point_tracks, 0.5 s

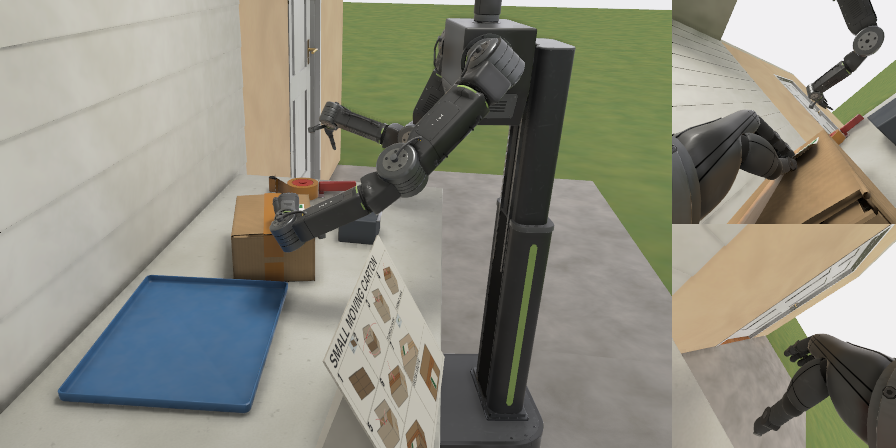R -15 -308 2163, 16 66 73, -17 -71 68, 81, tips 13 -10 103, 18 89 104, 4 89 105, -11 90 102, -24 88 86. L -115 -30 1559, -9 25 96, 5 97 -25, 0, tips 12 -30 105, 16 -41 105, 4 -44 105, -10 -41 101, -23 -41 92. Base. Camera 746, 1 -92 -40
0: (325.1, 111.0, 2.075)
1: (333.2, 146.3, 2.129)
2: (328.5, 129.0, 2.197)
3: (0.013, -0.010, 0.103)
4: (0.018, 0.089, 0.104)
5: (0.004, 0.089, 0.105)
6: (-0.011, 0.090, 0.102)
7: (-0.024, 0.088, 0.086)
10: (291.6, 198.0, 1.444)
11: (290.7, 215.3, 1.557)
12: (290.5, 207.8, 1.562)
13: (0.012, -0.030, 0.105)
14: (0.016, -0.041, 0.105)
15: (0.004, -0.044, 0.105)
16: (-0.010, -0.041, 0.101)
17: (-0.023, -0.041, 0.092)
base: (0.000, 0.000, 0.000)

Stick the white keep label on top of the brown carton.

0: (325.0, 111.0, 2.075)
1: (333.2, 146.3, 2.129)
2: (328.5, 129.0, 2.197)
3: (0.013, -0.011, 0.104)
5: (0.004, 0.090, 0.105)
6: (-0.011, 0.091, 0.102)
7: (-0.024, 0.088, 0.085)
10: (291.5, 197.9, 1.443)
11: (290.8, 219.0, 1.553)
12: (290.3, 204.2, 1.563)
13: (0.013, -0.020, 0.105)
14: (0.017, -0.055, 0.106)
15: (0.004, -0.052, 0.105)
16: (-0.010, -0.052, 0.102)
17: (-0.024, -0.053, 0.092)
